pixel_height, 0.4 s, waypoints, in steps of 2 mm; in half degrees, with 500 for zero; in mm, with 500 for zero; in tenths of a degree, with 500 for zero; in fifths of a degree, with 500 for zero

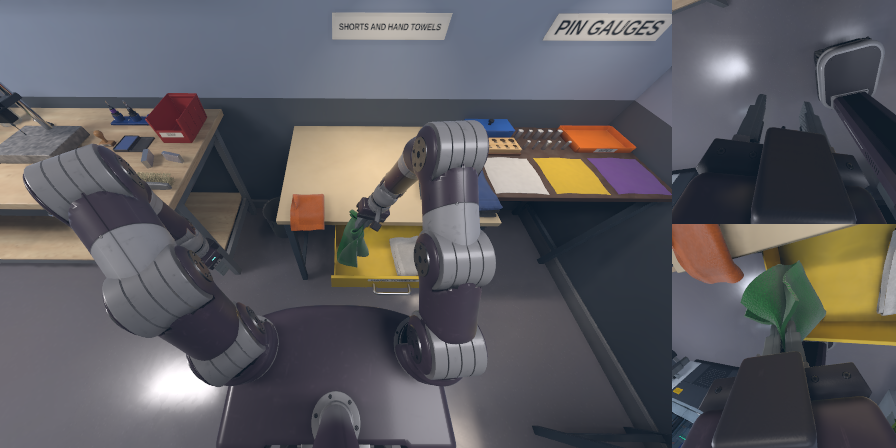R 87 665 441, -33 94 2, 94 34 -1, 10. L -392 691 293, 0 100 1, 90 1 -43, 49. Base. Head 0 56. Camera 1593, 0 83 56, 100 0 0

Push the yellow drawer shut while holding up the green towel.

R359231443499499520496 L216266451500500500500 B500500500
